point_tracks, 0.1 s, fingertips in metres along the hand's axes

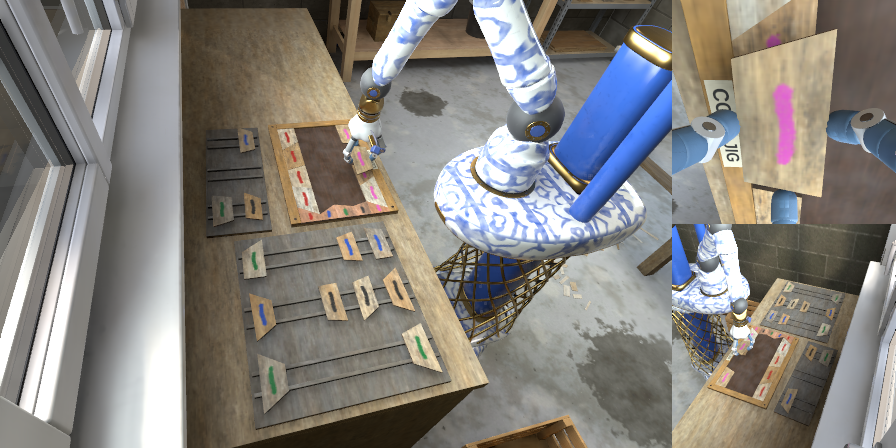R 69 -208 1154, -10 50 86, -95 -29 6, 60, tips 0 -38 147, 32 18 147, -34 20 146. Base. Camera 781, 10 -65 -76
0: (365.4, 122.2, 1.051)
1: (371.6, 155.6, 1.152)
2: (345.4, 147.9, 1.157)
3 thumb: (0.000, -0.038, 0.147)
4 index: (0.032, 0.018, 0.147)
5 middle: (-0.034, 0.020, 0.146)
base: (0.000, 0.000, 0.000)

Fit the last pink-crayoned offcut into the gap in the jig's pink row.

0: (363.2, 114.0, 1.085)
1: (368.6, 146.3, 1.187)
2: (344.4, 139.0, 1.191)
3 thumb: (0.000, -0.036, 0.147)
4 index: (0.030, 0.015, 0.147)
5 middle: (-0.034, 0.019, 0.146)
